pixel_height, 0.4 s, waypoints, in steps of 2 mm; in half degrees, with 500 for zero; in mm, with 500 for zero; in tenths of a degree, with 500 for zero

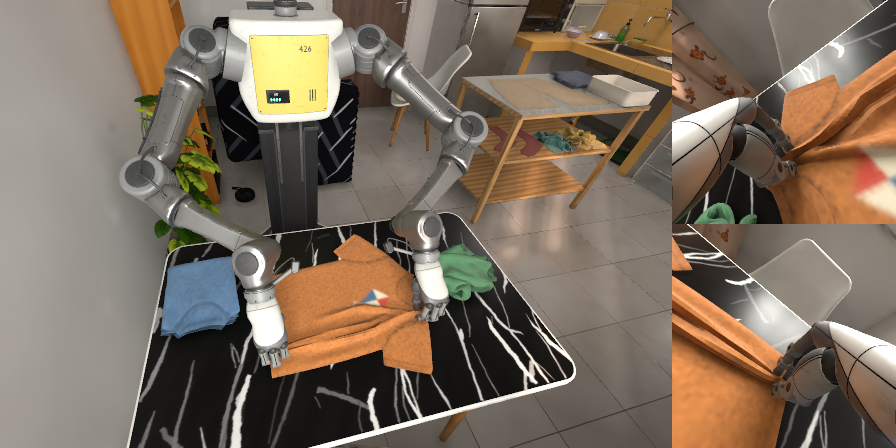R -103 713 341, 0 100 0, 30 0 -95, 7, tips 16 37 135, 25 61 136, 6 60 136, -11 56 132. L 249 714 453, 1 100 0, -30 0 95, 9, tips 16 -34 134, 25 -60 136, 7 -58 135, -11 -56 132. Base. Camera 1461, 3 67 74, 100 -4 0

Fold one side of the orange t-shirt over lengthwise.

R278350372500500500493t500504499i500491499m500492499r500496500 L419312372501500500491t501492500i500509499m500507500r500504500 B500500500
